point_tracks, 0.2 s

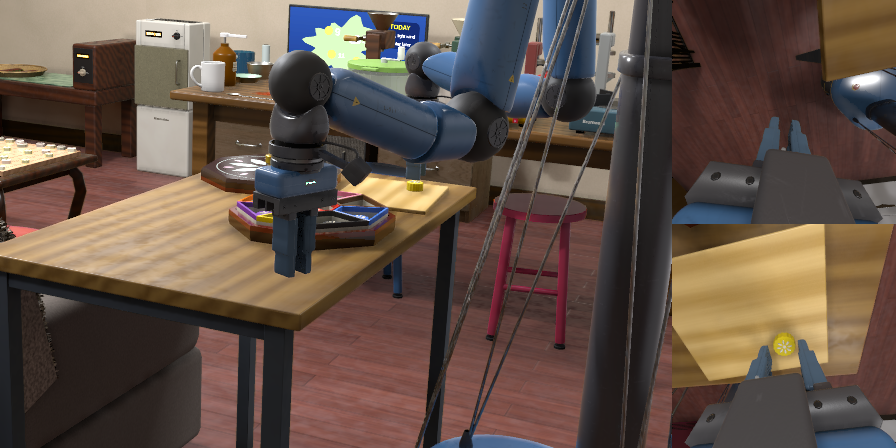R 162 -107 2080, -5 96 26, 30 -23 92, 39. L -53 49 1262, -5 96 26, 72 -15 68, 16. Base. Camera 480, 5 -96 -26
0: (419.3, 111.8, 2.049)
1: (411.7, 173.3, 2.053)
2: (418.4, 167.8, 2.108)
10: (295.9, 167.4, 1.231)
11: (302.8, 260.1, 1.275)
12: (280.9, 265.2, 1.250)
base: (0.000, 0.000, 0.000)

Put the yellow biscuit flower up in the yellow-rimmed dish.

0: (418.8, 118.9, 2.053)
1: (411.1, 180.2, 2.056)
2: (417.9, 174.6, 2.111)
